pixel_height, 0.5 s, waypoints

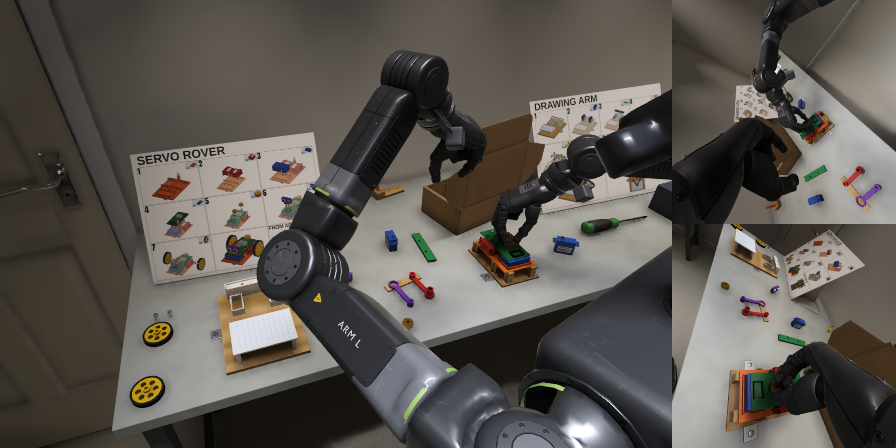R 366 579 758, 1 100 0, -96 1 26, 7, tips 15 35 125, 24 57 126, 7 58 125, -10 40 66, -21 39 59. L 186 366 666, -9 95 29, -95 0 -30, 22, tips 15 -21 124, 16 -72 125, 6 -44 74, -10 -40 66, -22 -39 59. Base. Camera 667, -2 57 82, 100 4 0

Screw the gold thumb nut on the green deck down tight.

R510234089500395501501t500500500i500500500m500500500r500500500l500500500 L449173301500500500501t500500500i500501500m500500500r500500500l500500500 B500500500
